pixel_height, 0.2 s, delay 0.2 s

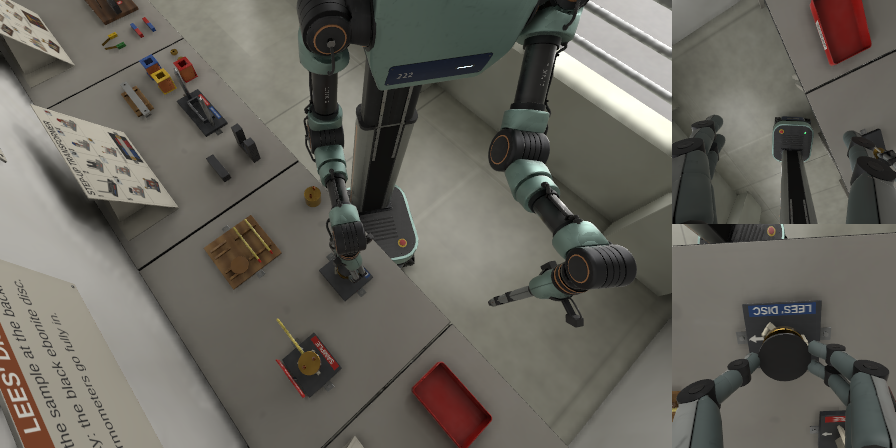R 31 987 287, 1 100 0, 64 0 -77, 51, tips 0 -35 145, 12 34 147, -12 34 147. L 428 776 156, 0 100 0, -98 0 -19, 126, tips 0 75 145, 12 -74 147, -12 -74 147. Base. Camera 1084, 0 92 39, 100 0 0

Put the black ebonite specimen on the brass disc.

R346265095500500500485t500509499i500493499m500493499 L525295308500500500500 B500500500
